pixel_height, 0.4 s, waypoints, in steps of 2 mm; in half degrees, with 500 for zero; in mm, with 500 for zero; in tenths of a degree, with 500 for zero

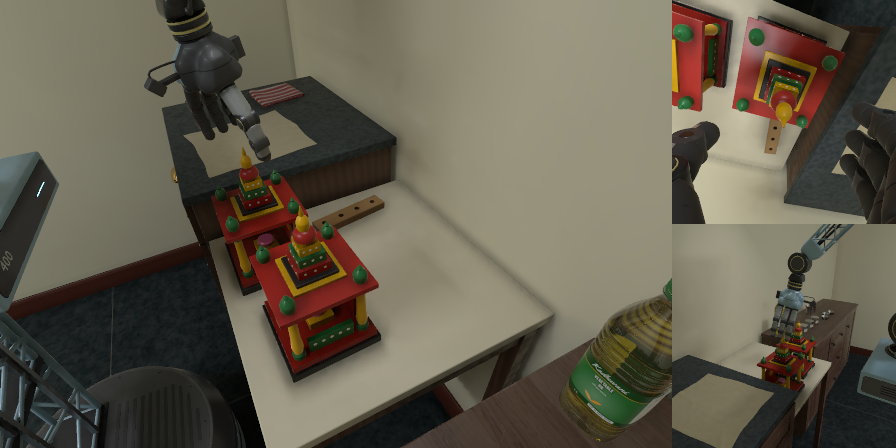R -200 286 625, 12 99 12, -64 -2 76, 129, tips 0 -78 176, 30 75 178, 0 74 178, -30 75 178. Base. Camera 1364, -4 63 77, 100 7 0

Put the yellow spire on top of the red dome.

R240133539498500502474t500510499i500482500m500483500r500483500 B500500500
